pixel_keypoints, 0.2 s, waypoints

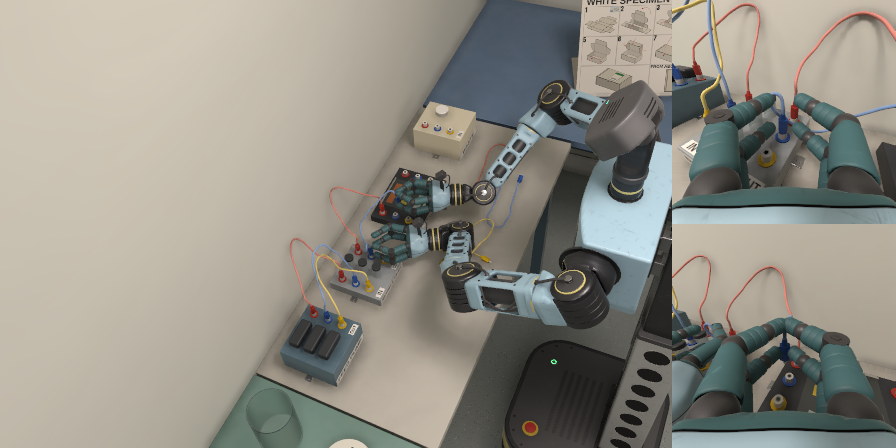R 174 -72 1974, -99 4 15, 6 -78 62, 0, tips 19 -3 129, 19 6 130, -19 11 131, -19 -10 131. L 110 55 1930, -99 9 12, 0 -78 63, 19, tips 19 18 131, 19 -18 131, -19 -17 131, -19 18 131. Base. Camera 1615, -13 -62 -77

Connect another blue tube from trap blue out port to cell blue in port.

R604462499560464504561456503t500527480i500460463m500455462r500544462 L595529487551517493549538491t500503500i500497500m500497500r500503500 B500500500
